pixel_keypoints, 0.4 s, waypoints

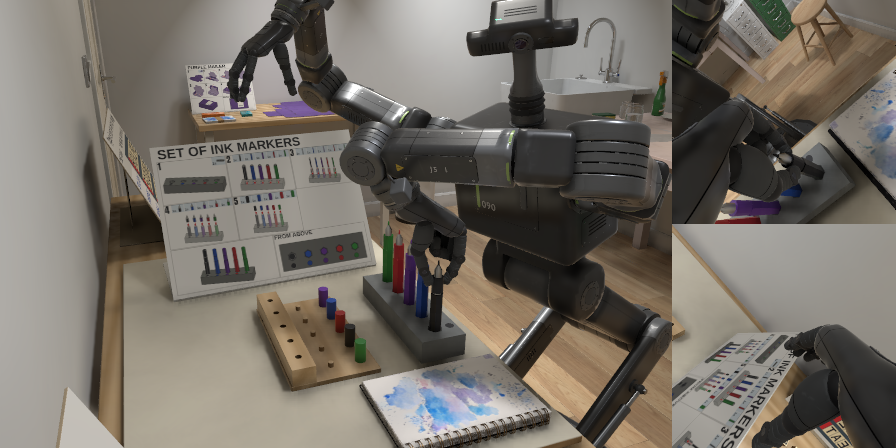R -137 -260 1172, 2 94 35, -81 21 -54, 96, tips 15 -12 123, 21 106 124, 4 106 125, -13 107 122, -28 104 102. L 156 81 906, 2 94 35, -99 7 -15, 4, tips 16 -33 124, 17 -59 125, 7 -45 63, -10 -43 56, -22 -41 51. Base. Camera 536, -2 -94 -35

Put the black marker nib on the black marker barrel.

R427208499455299499404307499 L604466499595577502607578495t500501500i500499500m500500500r500500500l500500500 B500500500
